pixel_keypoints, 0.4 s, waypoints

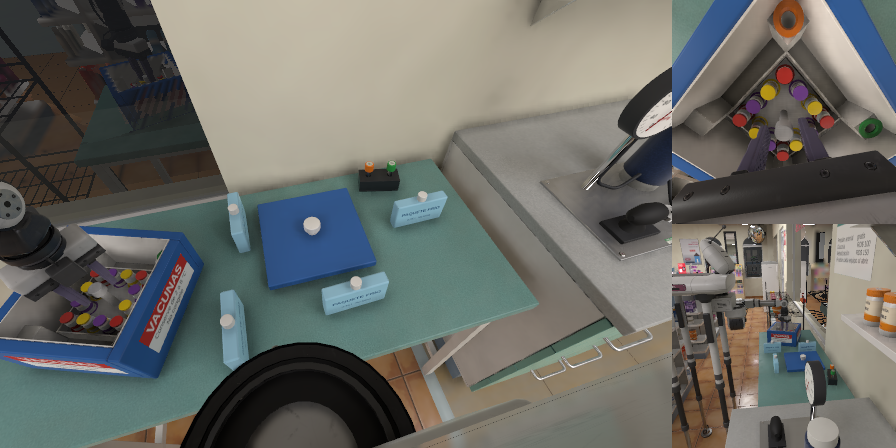R -438 117 534, 1 62 79, 57 -65 51, 40. Base. Head -16 52. Camera 598, 0 -62 -79

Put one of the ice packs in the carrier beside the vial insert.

R199501431238585441271546446 B500500500
